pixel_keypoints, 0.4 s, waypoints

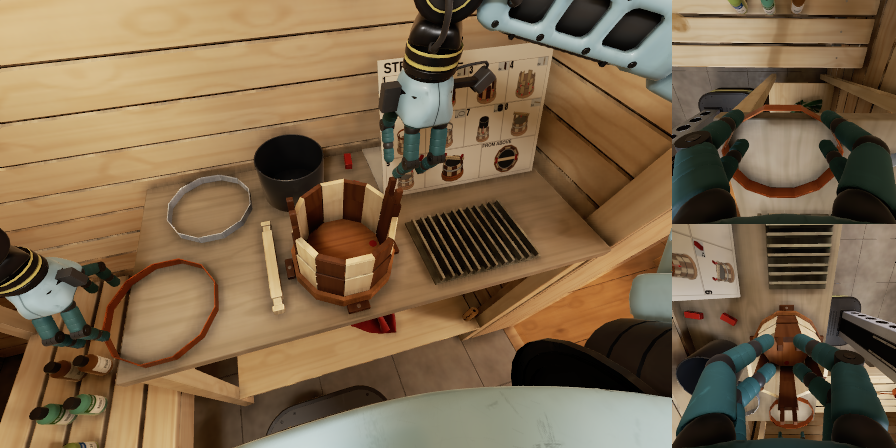R 105 -98 432, 0 58 81, 26 79 -56, 19, tips 18 -18 131, 19 17 131, -19 18 131, -19 -17 131. L -412 147 487, 2 58 82, -26 -78 56, 80, tips 19 46 131, 19 -50 131, -19 -49 131, -19 49 131. Base. Head -15 54. Camera 1363, 0 -58 -81

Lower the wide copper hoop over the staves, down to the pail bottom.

R477318413479420437485452427t500500500i500500500m500500500r500500500 L169603517241615495231670535t500481500i500517500m500517500r500481500 B500500500
